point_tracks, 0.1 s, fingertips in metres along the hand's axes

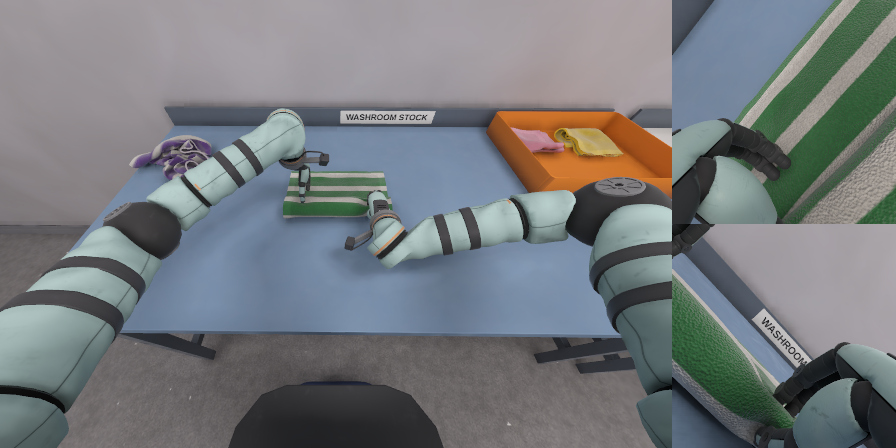R 95 -42 601, 1 9 100, 2 -100 9, 13, tips 13 27 104, 18 52 106, 4 53 105. L -87 -86 618, -1 83 55, -2 55 -83, 57, tips 13 -4 104, 17 -74 105, 3 -74 105. Base. Head 0 40. Camera 1279, 0 -60 -80
0: (378.5, 198.3, 0.482)
1: (370.3, 213.5, 0.600)
2: (370.4, 201.4, 0.603)
3 thumb: (0.013, 0.027, 0.104)
4 index: (0.018, 0.052, 0.106)
5 middle: (0.004, 0.053, 0.105)
10: (300.2, 147.5, 0.552)
11: (301.5, 198.2, 0.586)
12: (305.4, 186.0, 0.650)
13 thumb: (0.013, -0.004, 0.104)
14 index: (0.017, -0.074, 0.105)
15 middle: (0.003, -0.074, 0.105)
base: (0.000, 0.000, 0.000)
head: (0.000, 0.700)

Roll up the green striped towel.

0: (378.5, 198.5, 0.483)
1: (370.3, 213.4, 0.601)
2: (370.3, 201.9, 0.604)
3 thumb: (0.012, 0.027, 0.104)
4 index: (0.018, 0.051, 0.105)
5 middle: (0.004, 0.051, 0.105)
10: (298.3, 147.4, 0.534)
11: (300.9, 198.3, 0.583)
12: (304.7, 183.0, 0.641)
14 index: (0.017, -0.073, 0.105)
